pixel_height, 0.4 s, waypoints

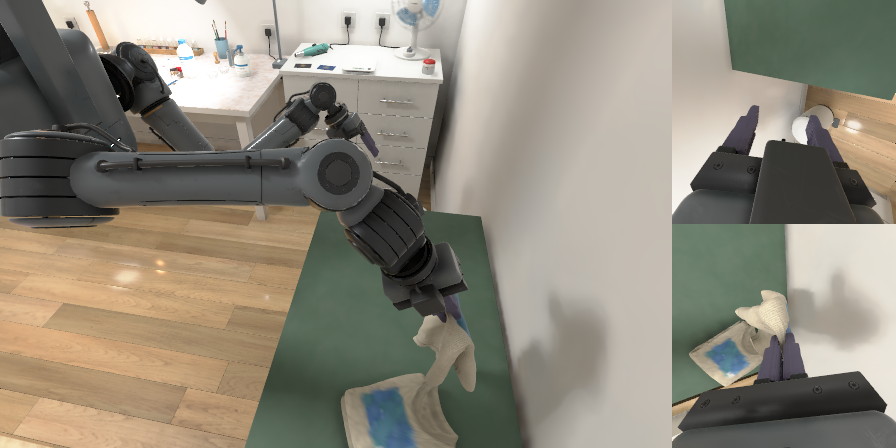R 160 443 287, 53 85 5, 85 -53 -2, 7. L 75 556 879, 56 81 -18, -77 59 25, 69. Base. Camera 715, -1 69 73, 100 1 0

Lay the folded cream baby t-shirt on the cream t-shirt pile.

R469352263495478493499 L363156159
